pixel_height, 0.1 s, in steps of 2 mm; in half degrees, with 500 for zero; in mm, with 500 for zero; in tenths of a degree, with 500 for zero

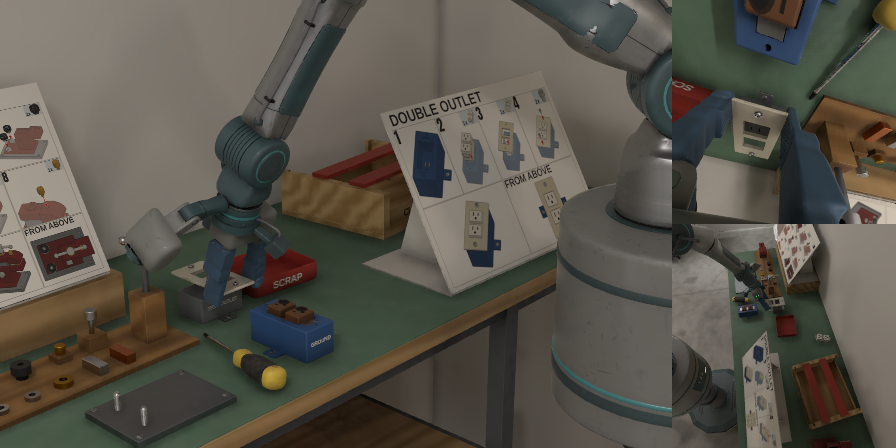R -181 638 1481, -26 93 26, -69 1 -73, 59. Base. Camera 1555, 0 34 94, 100 1 0

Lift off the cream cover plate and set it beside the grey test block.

R215294457500500500488 B500500500
